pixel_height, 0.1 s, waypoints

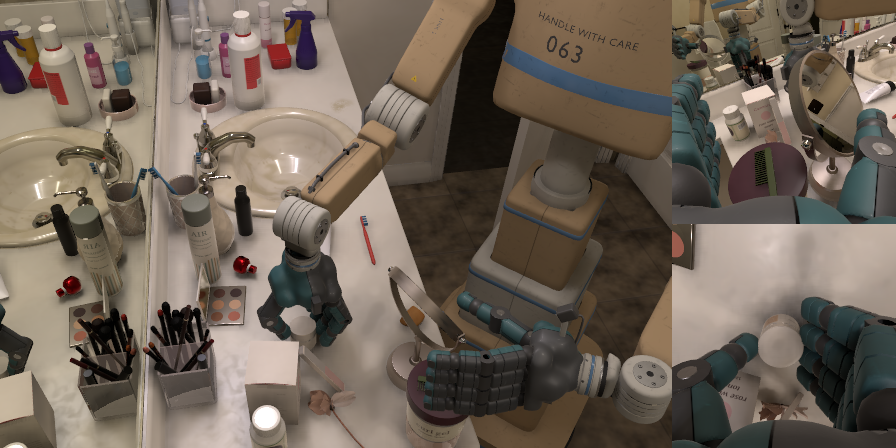R -48 986 745, -1 100 1, 94 0 35, 43, tips 0 -41 180, 43 28 184, 14 28 184, -14 28 184, -43 28 184. L 196 820 588, -92 9 37, 38 16 91, 156, tips 0 97 180, 43 -93 183, 14 -93 183, -14 -93 183, -43 -93 183. Camera 1039, 1 70 72, 100 -1 0

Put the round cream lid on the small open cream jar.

R303324056510500501485t500506499i500498499m500498499r500498499l500498499 L456340220
